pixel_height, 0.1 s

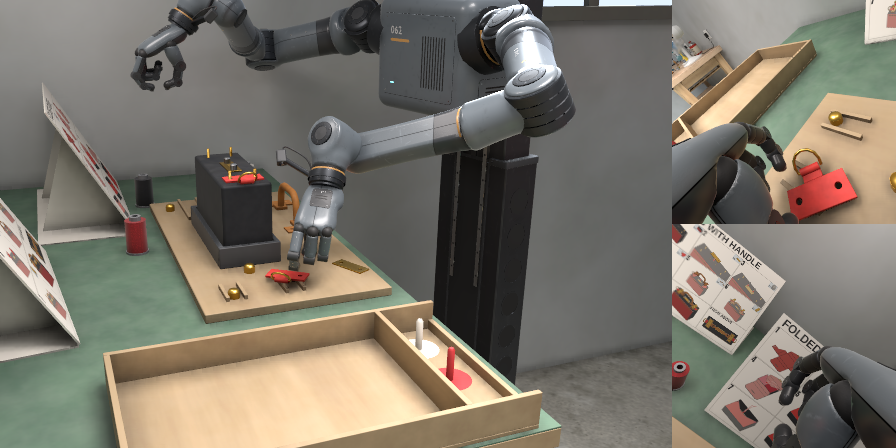R -365 233 1543, 0 100 0, -93 0 -37, 9, tips 17 29 107, 25 64 109, 6 44 75, -13 40 67. L -51 470 1169, -11 99 5, 10 -4 99, 26, tips 17 -17 107, 27 -76 109, 6 -44 75, -13 -40 66. Base. Camera 519, 0 32 95, 100 -1 0

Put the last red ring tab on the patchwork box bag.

R158089286500500500501t500500501i500500500m500500500r500500500 L302265047500501499501t500500500i501500500m500500499r500500500 B500500500
